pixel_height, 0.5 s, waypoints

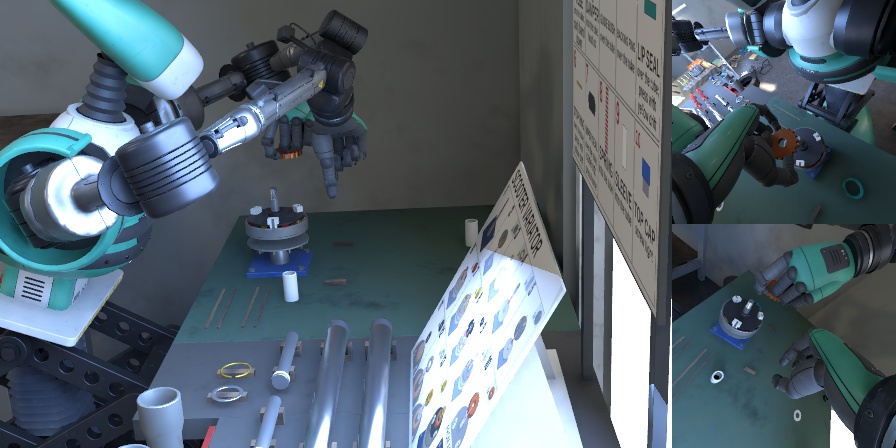R -37 453 1524, 0 100 -1, 8 1 100, 8, tips 15 30 124, 15 63 126, 7 44 74, -10 40 66, -22 39 60. L -112 436 1657, -19 97 14, 56 -2 83, 28, tips 17 -19 108, 16 -78 108, 7 -45 63, -10 -43 56, -22 -42 51. Base. Camera 626, -2 32 95, 100 7 0

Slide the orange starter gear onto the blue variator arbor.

R332185173500500500499t500499500i500500500m500500500r500500500l500500500 L271178155499503500485t500480492i503522491m500501500r500501500l500500500 B500500500
